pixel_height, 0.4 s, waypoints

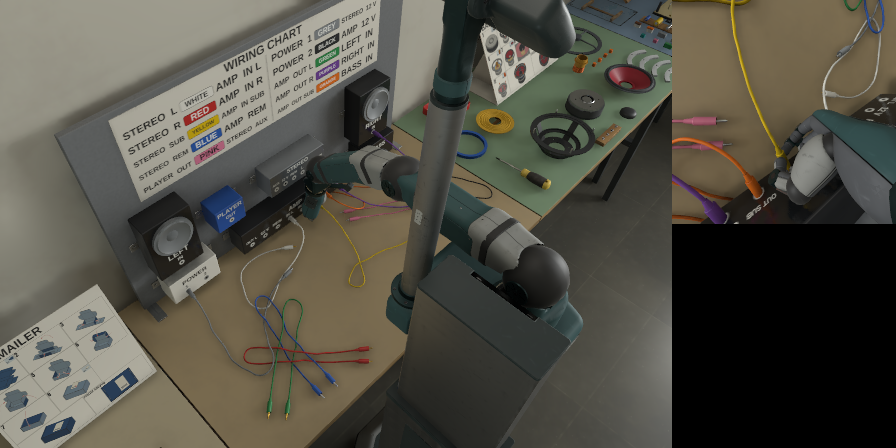R -57 1280 1140, 14 70 70, -47 67 -57, 1, tips 19 34 106, 19 56 108, 6 45 63. Base. Camera 1326, 0 77 64, 100 0 0

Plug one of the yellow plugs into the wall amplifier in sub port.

R317203047500500500499t501521487i504481486m500500501
